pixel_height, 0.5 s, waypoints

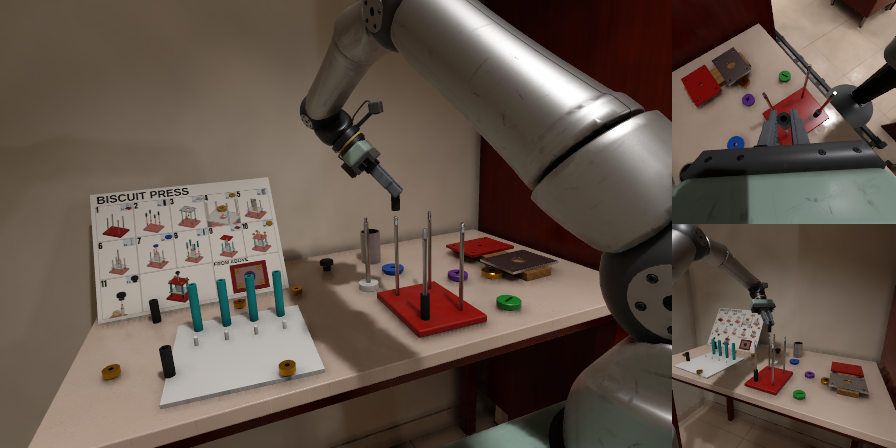R 114 134 792, 66 74 -14, -20 0 -98, 16. Base. Camera 387, -1 24 97, 100 6 0

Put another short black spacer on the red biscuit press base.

R395249124501500500484 B500500500
